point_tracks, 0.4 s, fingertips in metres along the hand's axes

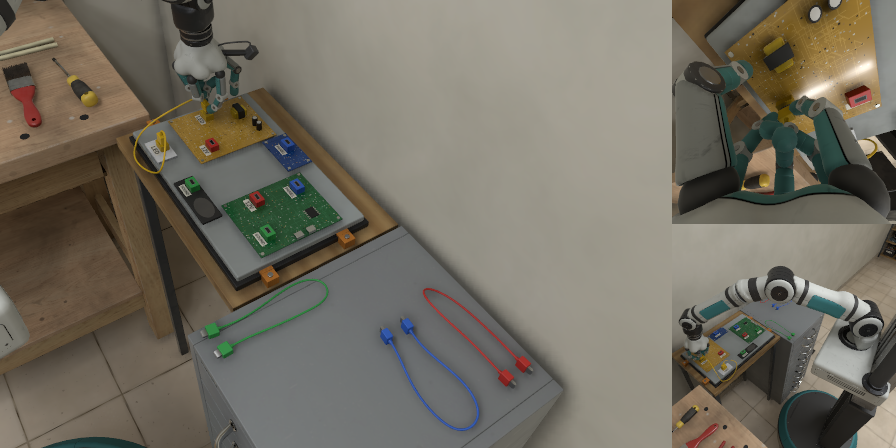R -264 -249 1253, -4 64 77, -76 48 -44, 54, tips 0 -66 147, 17 2 147, -9 -15 112, 14 -18 87, -14 -2 146. Base. Camera 853, 6 -67 -74
0: (198.2, 50.8, 1.161)
1: (221.0, 94.1, 1.270)
2: (189.8, 108.3, 1.237)
3 thumb: (0.000, -0.066, 0.147)
4 index: (0.017, 0.002, 0.147)
5 middle: (-0.009, -0.015, 0.112)
6 ring: (0.014, -0.018, 0.087)
7 little: (-0.014, -0.002, 0.146)
base: (0.000, 0.000, 0.000)

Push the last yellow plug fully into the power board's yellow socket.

0: (198.3, 52.1, 1.164)
1: (220.2, 95.6, 1.271)
2: (190.9, 109.0, 1.240)
4 index: (0.003, -0.001, 0.141)
5 middle: (-0.007, -0.009, 0.126)
6 ring: (0.013, -0.017, 0.093)
7 little: (-0.001, -0.002, 0.140)
